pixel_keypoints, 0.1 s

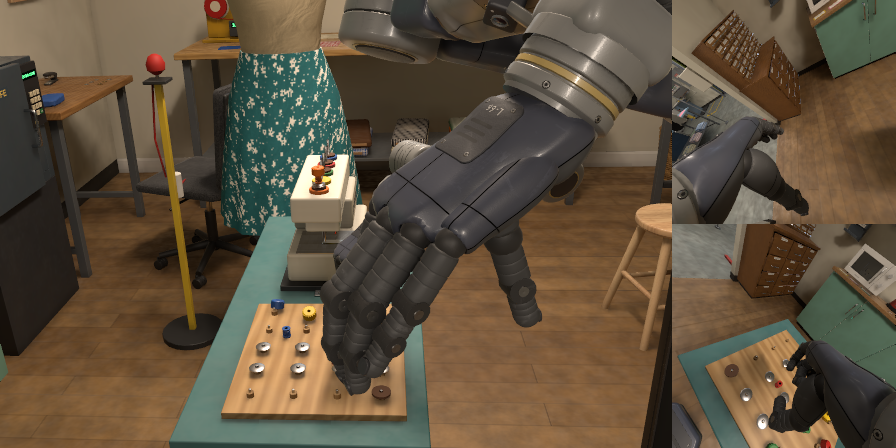R 48 126 1064, 9 96 28, -92 19 -35, 25, tips 16 19 107, 16 75 108, 7 43 74, -10 40 66, -22 39 59. L 60 61 390, 4 92 39, 95 -16 27, 96, tips 15 12 123, 21 -106 124, 4 -106 125, -13 -107 122, -28 -104 102. Base. Camera 661, -4 -92 -39

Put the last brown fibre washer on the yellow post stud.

R530556475550659477521671475t500499500i501500500m500500500r500500499l501500499 L605355501 B500500500
